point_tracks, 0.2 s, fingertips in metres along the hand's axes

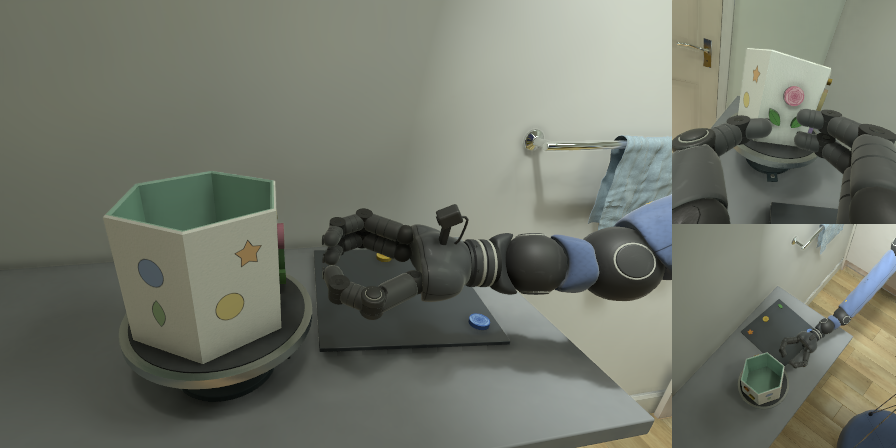R -14 46 484, -100 -2 -3, -2 -58 81, 27, tips 0 -26 158, 15 24 161, -15 24 159. Camera 408, 2 -91 -42
0: (419.4, 261.2, 0.488)
1: (323.4, 272.8, 0.465)
2: (323.7, 247.6, 0.504)
3 thumb: (0.000, -0.026, 0.158)
4 index: (0.015, 0.024, 0.161)
5 middle: (-0.015, 0.024, 0.159)

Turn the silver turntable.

0: (426.5, 311.5, 0.467)
1: (324.5, 312.4, 0.462)
2: (331.1, 287.8, 0.503)
5 middle: (-0.015, 0.023, 0.159)
